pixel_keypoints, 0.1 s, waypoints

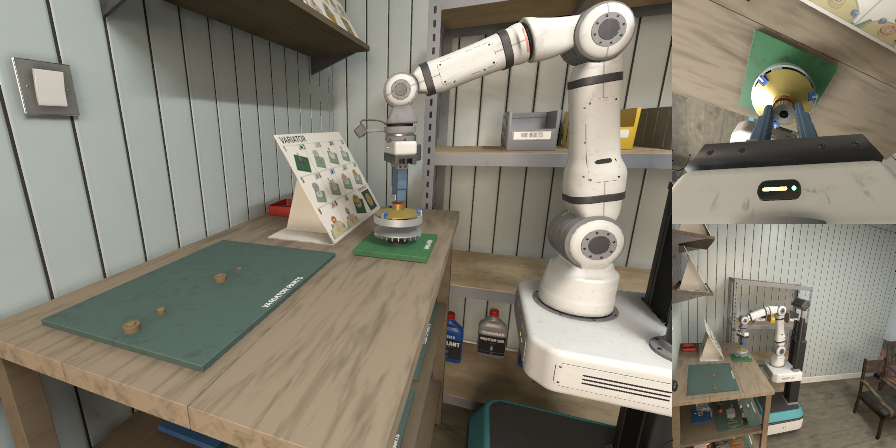R 144 -67 814, 3 97 26, -7 -26 96, 31. Base. Camera 1117, -2 -97 -26

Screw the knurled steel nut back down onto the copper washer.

R562374499563456505559451494 B501500500
